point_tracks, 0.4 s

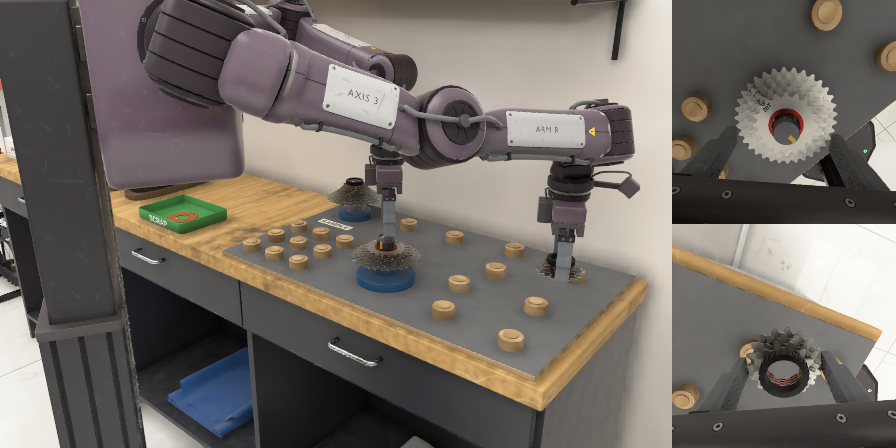R 374 68 1046, 2 93 36, -27 35 -90, 73. L 102 -6 1237, 2 93 36, -3 36 -93, 93. Base. Camera 1355, -2 -93 -36
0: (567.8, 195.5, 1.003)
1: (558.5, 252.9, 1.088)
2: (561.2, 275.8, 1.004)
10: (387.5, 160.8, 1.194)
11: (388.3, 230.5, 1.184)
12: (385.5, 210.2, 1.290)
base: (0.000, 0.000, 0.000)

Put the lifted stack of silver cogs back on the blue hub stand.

0: (568.0, 195.4, 1.003)
1: (558.9, 253.9, 1.084)
2: (561.3, 274.4, 1.009)
10: (387.6, 160.7, 1.194)
11: (388.3, 230.4, 1.184)
12: (385.5, 210.1, 1.290)
base: (-0.001, -0.001, 0.003)
